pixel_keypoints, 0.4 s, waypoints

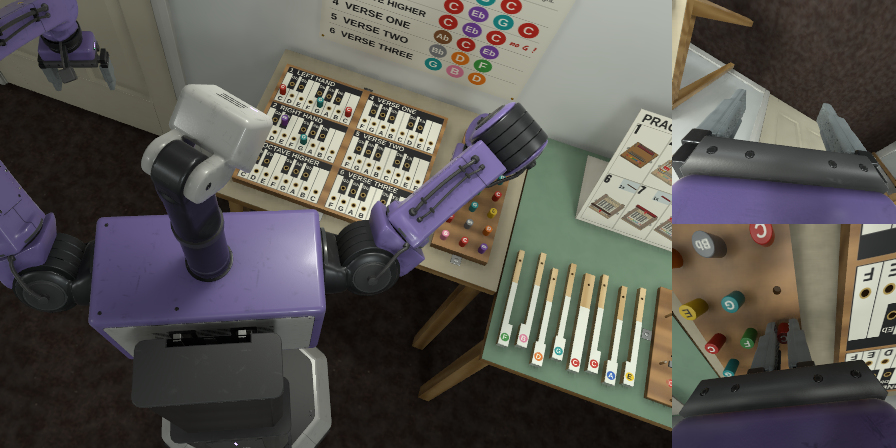R 300 -99 1442, -8 40 91, -94 -33 7, 15. L -509 -288 1219, -8 40 91, -99 4 -11, 94. Base. Camera 1290, 8 -40 -91

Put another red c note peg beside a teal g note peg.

R639391484630433486618426485 L230227500 B500500500
